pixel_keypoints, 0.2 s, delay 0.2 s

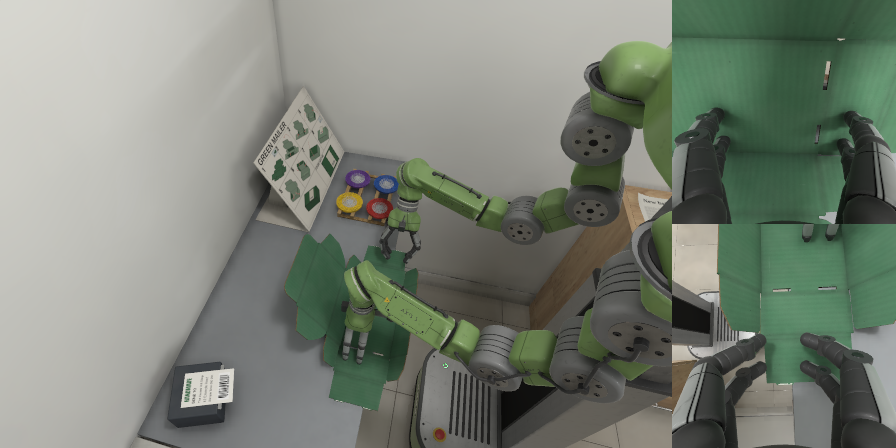R 186 92 1198, -12 91 39, -96 -20 18, 37, tips 18 -27 146, 18 26 146, -18 27 146, -18 -30 146. L 61 289 1065, 0 64 77, -26 74 -62, 126, tips 18 75 146, 18 -75 146, -18 -74 147, -18 74 146. Base. Camera 1016, -1 -64 -77

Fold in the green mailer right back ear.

R531486514536542517516536518t500500500i500501500m500501500r500502500 L524631509516698511528629505t499496502i500507503m500502501r500497501 B500500500
